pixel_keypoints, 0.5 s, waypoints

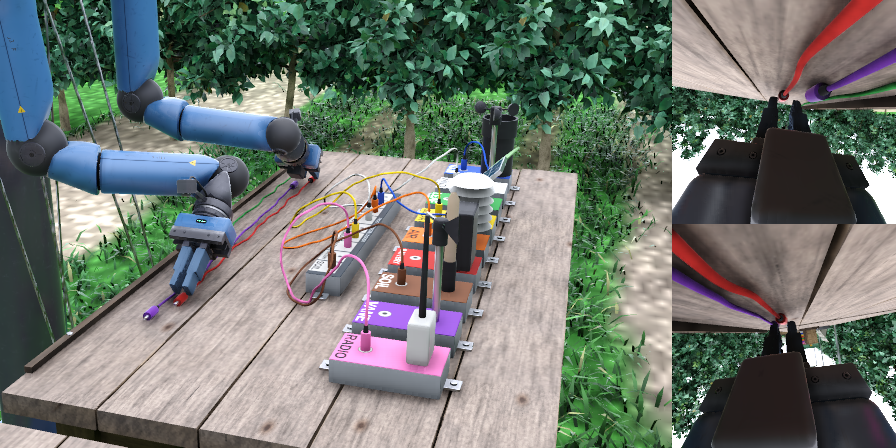R -245 96 1351, -25 80 -55, 96 11 -27, 11. L -61 -123 1974, 22 28 94, -96 -11 26, 20. Base. Camera 582, 1 -94 -34

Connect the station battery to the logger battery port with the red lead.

R372503501337591502359596500 L460395500465421500481423500 B500500500
